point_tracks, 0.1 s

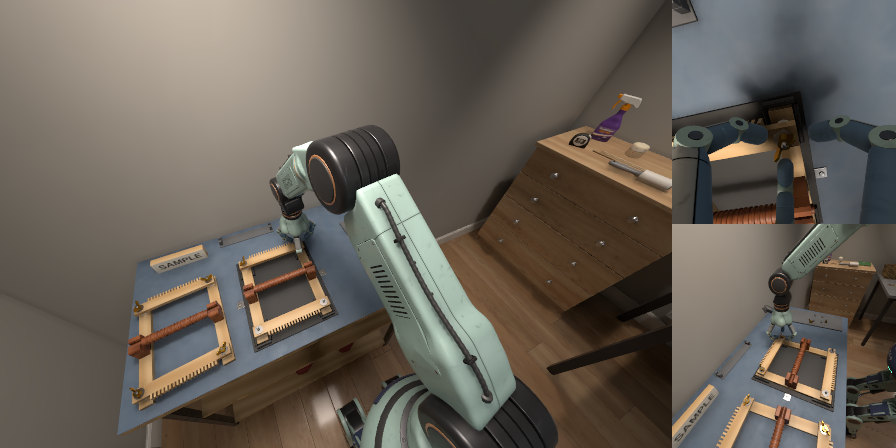R -131 68 828, 0 67 75, 95 23 -21, 43, tips 0 -27 132, 30 18 131, -23 15 132. Base. Camera 710, 0 -67 -74
0: (292.8, 219.2, 0.739)
1: (289.1, 240.3, 0.835)
2: (305.8, 244.8, 0.822)
3: (0.000, -0.027, 0.132)
4: (0.030, 0.018, 0.131)
5: (-0.023, 0.015, 0.132)
base: (0.000, 0.000, 0.000)

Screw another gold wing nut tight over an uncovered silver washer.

0: (292.8, 219.0, 0.740)
1: (289.6, 240.3, 0.835)
2: (305.2, 244.4, 0.823)
4: (0.024, 0.014, 0.132)
5: (-0.024, 0.014, 0.132)
